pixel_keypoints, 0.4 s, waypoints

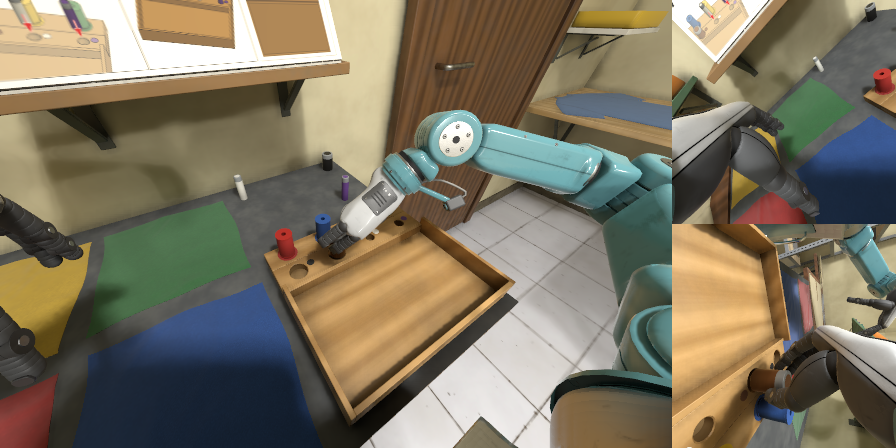R 6 25 408, -43 40 81, -64 50 -58, 26, tips 15 25 125, 22 65 126, 4 66 125. L -239 61 190, 0 74 67, 53 57 -63, 96, tips 15 12 123, 21 -106 124, 4 -106 125. Base. Head -32 42. Camera 360, 0 -74 -67

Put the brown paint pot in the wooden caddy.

R540484524507520508497533530t501514497i499491498m500496499 B500500500 E499500
